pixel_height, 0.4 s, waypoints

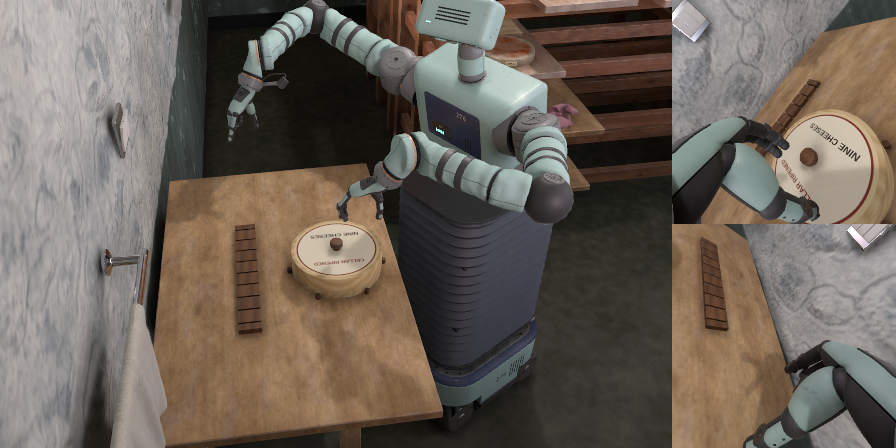R -261 902 1524, 0 100 0, -68 0 -74, 53, tips 12 -6 104, 13 84 105, 5 36 62. L 39 917 1181, -1 100 1, 100 1 -2, 60, tips 13 -3 104, 20 -76 105, 6 -75 105. Base. Camera 1098, -1 62 78, 100 2 0

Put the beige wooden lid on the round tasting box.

done
